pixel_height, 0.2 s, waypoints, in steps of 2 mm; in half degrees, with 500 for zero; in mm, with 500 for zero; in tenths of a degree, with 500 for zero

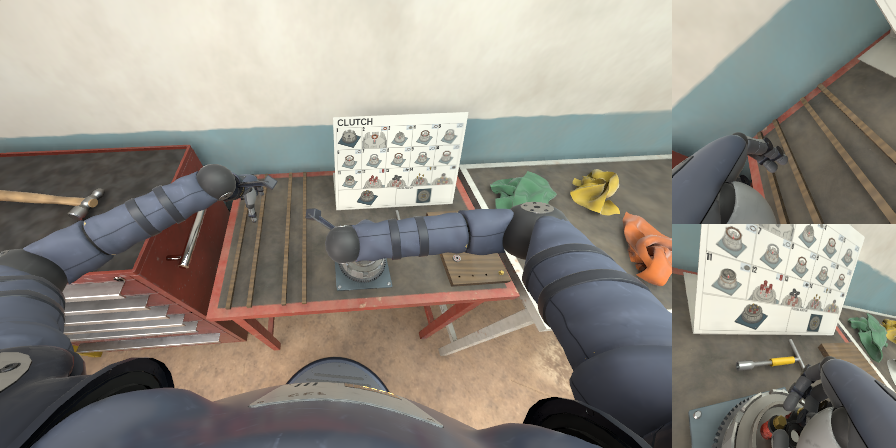R 63 582 343, -5 99 11, 66 -5 75, 10, tips 18 29 107, 18 65 108, 6 43 73, -10 41 63, -22 40 57. L -234 547 459, 0 100 0, 6 0 -100, 84, tips 15 3 125, 24 -97 126, 6 -97 125, -10 -40 66, -22 -39 60. Base. Camera 1475, 0 82 58, 100 0 0

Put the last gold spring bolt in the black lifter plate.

R360242452500500500499t500499500i500500500m500500500r499500502l500500501 L255204464500500500499t500499500i500501500m500500500r500500500l500500500 B500500500
